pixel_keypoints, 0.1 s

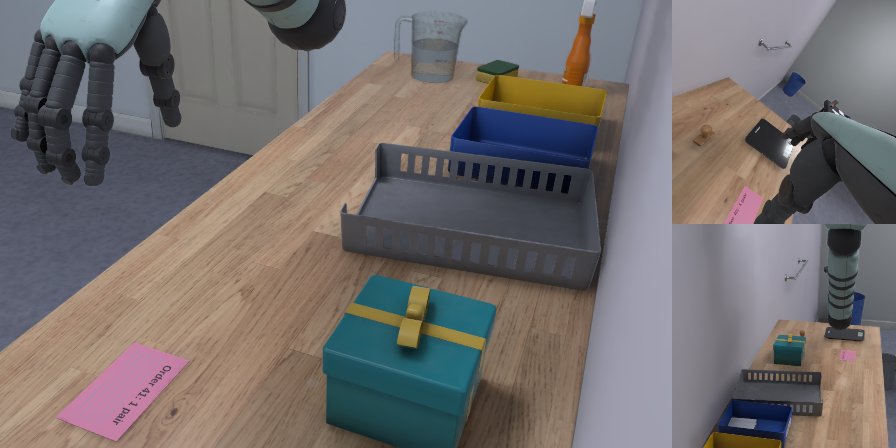R -166 -69 544, -2 86 51, -37 46 -80, 96, tips 15 -12 123, 26 105 124, 5 106 125, -16 106 122, -40 102 103. Base. Camera 525, 2 -86 -51

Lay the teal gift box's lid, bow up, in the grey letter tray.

R272143501 B495477536
